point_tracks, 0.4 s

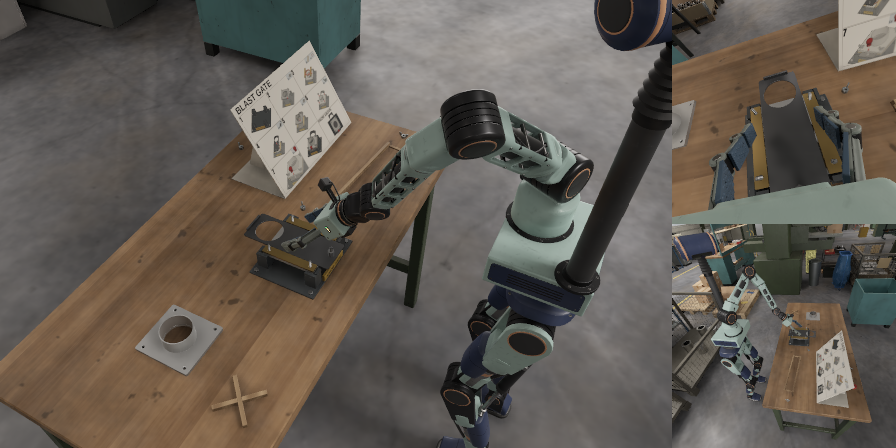R -91 19 1430, -63 24 74, 47 -64 61, 100. Base. Camera 1140, -1 -69 -72
0: (328.4, 218.7, 1.342)
1: (286.4, 246.1, 1.394)
2: (310.9, 215.4, 1.467)
base: (0.000, 0.000, 0.000)

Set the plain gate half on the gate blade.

0: (327.8, 213.5, 1.329)
1: (285.6, 241.4, 1.382)
2: (310.3, 210.6, 1.455)
